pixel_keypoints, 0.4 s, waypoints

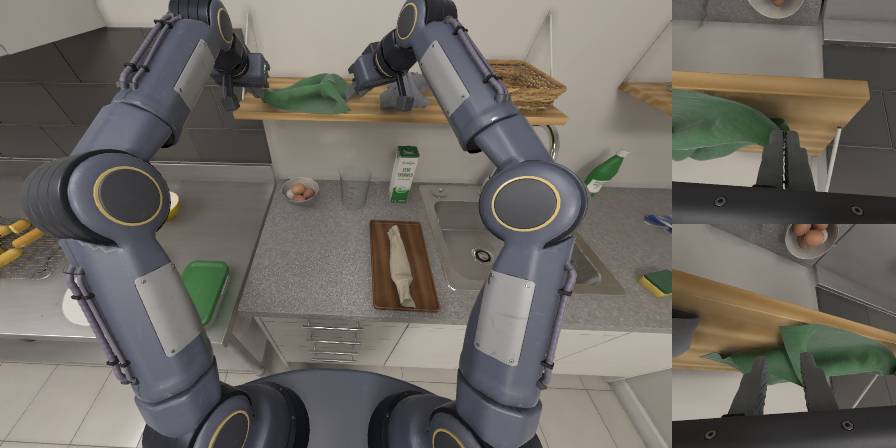R 48 -314 581, -41 -3 91, -84 40 -36, 29. L -193 -326 603, 7 -7 100, -100 -7 6, 2. Base. Head 3 48. Camera 694, 0 -67 -74

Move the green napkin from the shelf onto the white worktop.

R536282589517316569504321575 L398260500418302500425303500 B500500500
